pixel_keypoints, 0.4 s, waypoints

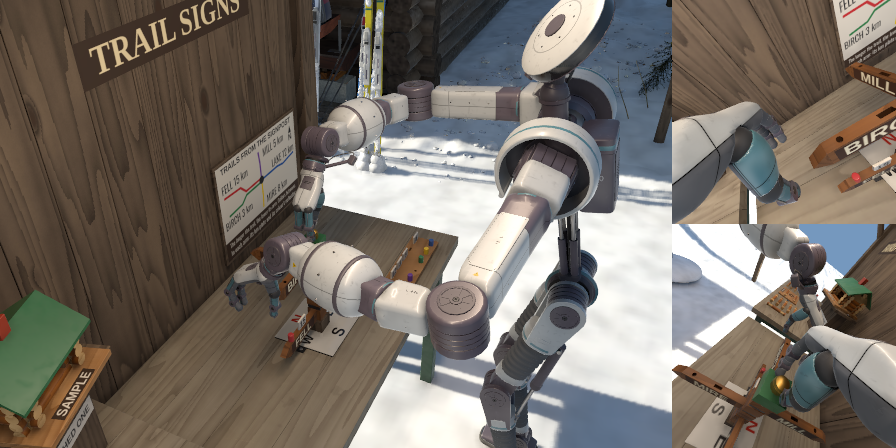R -70 20 1745, 2 84 54, -43 49 -76, 7, tips 10 38 154, 34 77 155, 9 55 87. L -204 213 1607, 2 83 55, 90 22 -37, 74, tips 21 -11 153, 30 -105 154, 6 -105 155. Base. Camera 1347, -3 -83 -56

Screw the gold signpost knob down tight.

R472454500475506498473511502t516510497i492489496m500500500 L417566500438628499405612501t500501500i500500500m500500500 B500500500
